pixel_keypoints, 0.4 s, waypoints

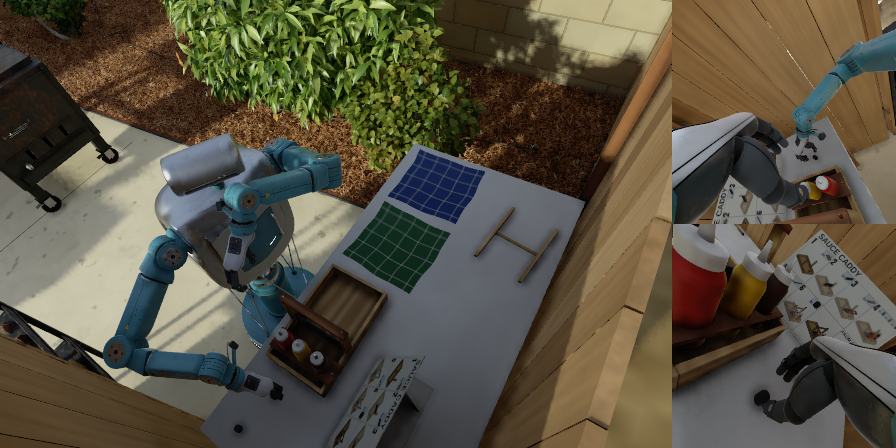R -206 515 1238, 15 56 81, 93 19 -30, 39, tips 15 20 124, 24 74 125, 6 74 125. L -241 131 1070, 16 58 80, 30 -80 52, 61, tips 15 -9 124, 21 -84 126, 4 -84 126. Base. Camera 1330, -15 -57 -81

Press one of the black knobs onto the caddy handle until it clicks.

R426740531431749527444757530t500500500i500500500m500500500 L393536500415554498404589502t500500500i500500500m500500500
